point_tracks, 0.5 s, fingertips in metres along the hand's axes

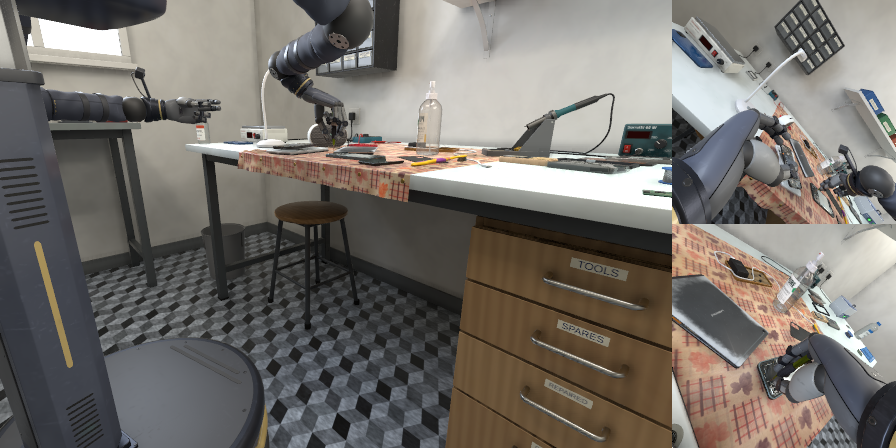R -8 -247 954, 14 94 29, 99 -13 -6, 5, tips 15 36 124, 24 56 125, 6 56 125, -10 40 64, -21 39 58. L -383 -367 1048, 97 7 -23, -24 28 -93, 35, tips 15 -22 124, 24 -72 125, 6 -72 125, -10 -40 66, -22 -39 59. Base. Camera 856, 0 -96 -29
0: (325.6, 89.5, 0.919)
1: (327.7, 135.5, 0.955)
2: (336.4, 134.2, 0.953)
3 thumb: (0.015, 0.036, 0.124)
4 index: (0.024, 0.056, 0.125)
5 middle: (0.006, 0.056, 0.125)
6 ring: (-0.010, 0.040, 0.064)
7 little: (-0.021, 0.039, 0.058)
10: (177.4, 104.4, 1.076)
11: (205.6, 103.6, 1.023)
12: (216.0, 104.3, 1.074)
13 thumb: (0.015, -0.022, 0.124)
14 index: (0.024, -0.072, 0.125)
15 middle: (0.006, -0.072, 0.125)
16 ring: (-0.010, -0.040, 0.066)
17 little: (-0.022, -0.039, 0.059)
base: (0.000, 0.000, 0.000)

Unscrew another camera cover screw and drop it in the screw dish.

0: (325.9, 87.7, 0.919)
1: (328.7, 133.7, 0.954)
2: (335.8, 132.6, 0.953)
3 thumb: (0.016, 0.049, 0.120)
4 index: (0.022, 0.048, 0.123)
5 middle: (0.006, 0.049, 0.122)
6 ring: (-0.010, 0.040, 0.060)
7 little: (-0.021, 0.040, 0.054)
10: (177.6, 104.5, 1.077)
11: (205.9, 103.7, 1.023)
12: (216.2, 104.4, 1.074)
13 thumb: (0.016, -0.022, 0.124)
14 index: (0.024, -0.071, 0.125)
17 little: (-0.021, -0.039, 0.059)
base: (0.000, 0.000, 0.001)
